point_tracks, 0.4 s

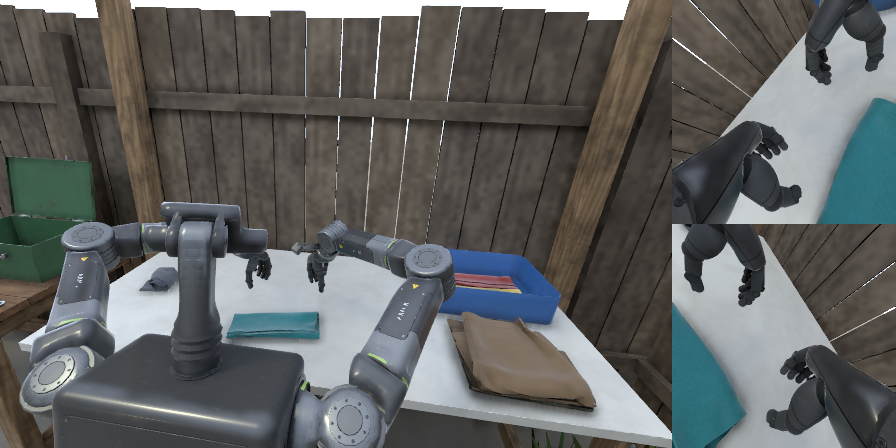R -62 193 1000, 1 95 31, -41 -27 87, 54, tips 15 12 125, 21 81 125, 4 81 125, -13 82 122, -28 84 110. L -253 183 1001, -7 95 31, -44 25 -86, 54, tips 15 -12 124, 21 -81 125, 4 -82 125, -12 -82 121, -28 -84 109. Base. Camera 641, 4 -94 -35
0: (314.9, 248.1, 0.964)
1: (320.2, 287.6, 0.968)
2: (312.0, 277.5, 1.033)
3: (0.015, 0.012, 0.125)
4: (0.021, 0.081, 0.125)
5: (0.004, 0.081, 0.125)
6: (-0.013, 0.082, 0.122)
7: (-0.028, 0.084, 0.110)
10: (256.9, 245.0, 0.964)
11: (249.3, 283.9, 0.969)
12: (264.4, 274.7, 1.033)
13: (0.015, -0.012, 0.124)
14: (0.021, -0.081, 0.125)
15: (0.004, -0.082, 0.125)
16: (-0.012, -0.082, 0.121)
17: (-0.028, -0.084, 0.109)
base: (0.000, 0.000, 0.000)

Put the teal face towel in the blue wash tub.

0: (306.6, 261.3, 0.950)
1: (313.2, 301.7, 0.948)
2: (303.9, 292.0, 1.011)
3: (0.015, 0.012, 0.124)
6: (-0.012, 0.082, 0.122)
7: (-0.027, 0.083, 0.109)
10: (253.6, 259.9, 0.944)
11: (244.5, 300.2, 0.941)
12: (260.0, 291.0, 1.006)
13: (0.015, -0.013, 0.124)
